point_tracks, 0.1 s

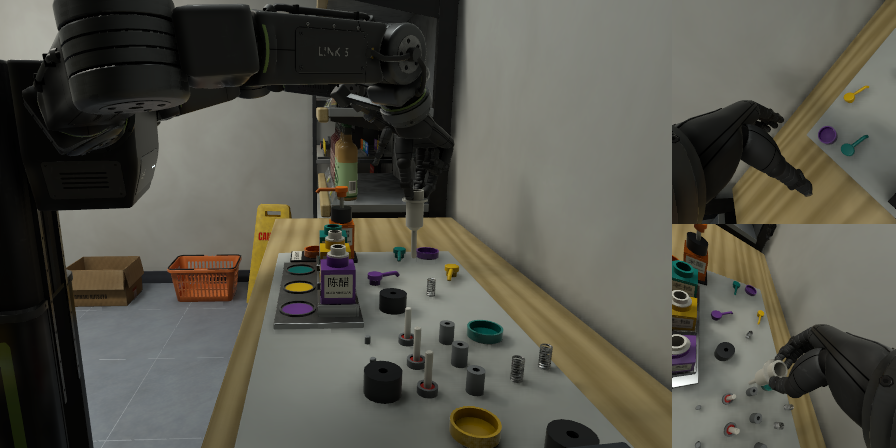R 115 -48 681, 0 97 23, 66 -17 73, 18, tips 13 23 104, 20 54 105, 5 53 105, -8 36 47, -19 35 43. L 145 -147 1127, 0 97 24, -98 -5 18, 81, tips 13 10 103, 18 -89 104, 3 -90 105, -11 -90 102, -24 -88 86. Base. Camera 1217, 0 -97 -24
0: (418.6, 102.7, 0.653)
1: (407.8, 190.9, 0.667)
2: (422.0, 187.6, 0.695)
3: (0.013, 0.023, 0.104)
4: (0.020, 0.054, 0.105)
5: (0.005, 0.053, 0.105)
6: (-0.008, 0.036, 0.047)
7: (-0.019, 0.035, 0.043)
10: (397.6, 108.8, 1.098)
11: (374.8, 160.4, 1.136)
12: (417.5, 161.3, 1.118)
13: (0.013, 0.010, 0.103)
14: (0.018, -0.089, 0.104)
15: (0.003, -0.090, 0.105)
16: (-0.011, -0.090, 0.102)
17: (-0.024, -0.088, 0.086)
base: (0.000, 0.000, 0.000)

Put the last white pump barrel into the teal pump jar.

0: (395.4, 101.5, 0.710)
1: (388.4, 182.1, 0.730)
2: (397.0, 180.4, 0.747)
3: (0.014, 0.033, 0.102)
4: (0.019, 0.048, 0.103)
5: (0.005, 0.050, 0.103)
6: (-0.009, 0.035, 0.048)
7: (-0.018, 0.034, 0.044)
10: (397.6, 108.9, 1.098)
11: (374.8, 160.5, 1.136)
12: (417.5, 161.4, 1.118)
